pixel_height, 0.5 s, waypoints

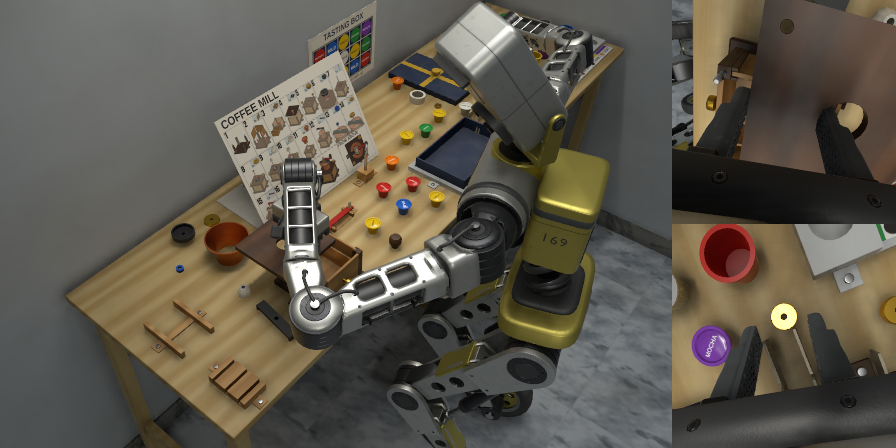R 551 1081 1762, 34 89 29, 65 0 -76, 39. L -70 999 937, -1 100 -1, -77 0 63, 54. Base. Camera 1140, 0 70 71, 100 0 0

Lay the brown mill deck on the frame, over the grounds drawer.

R516072059500500500501 L317248137500500500490 B500500500
